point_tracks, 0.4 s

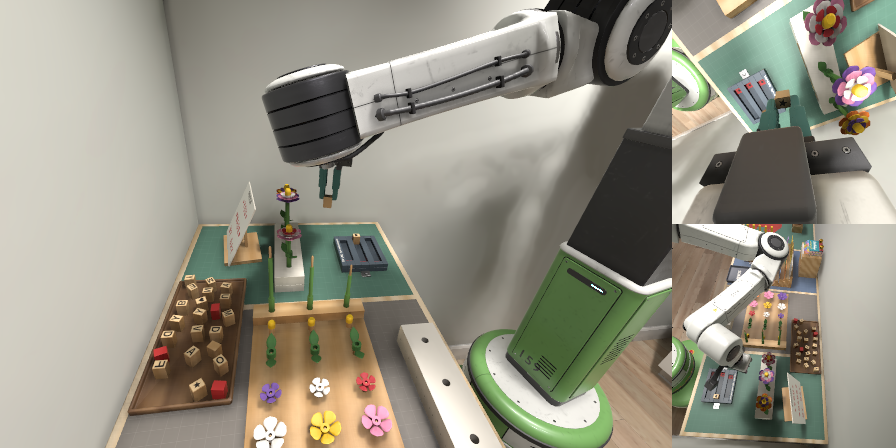R -17 -73 736, -9 92 38, -99 -12 5, 19. Base. Camera 508, 8 -87 -49
0: (332.1, 140.9, 0.690)
1: (335.9, 193.3, 0.735)
2: (319.6, 191.5, 0.737)
base: (0.000, 0.000, 0.000)

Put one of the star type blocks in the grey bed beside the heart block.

0: (346.3, 165.6, 0.790)
1: (348.8, 209.8, 0.839)
2: (336.7, 209.6, 0.834)
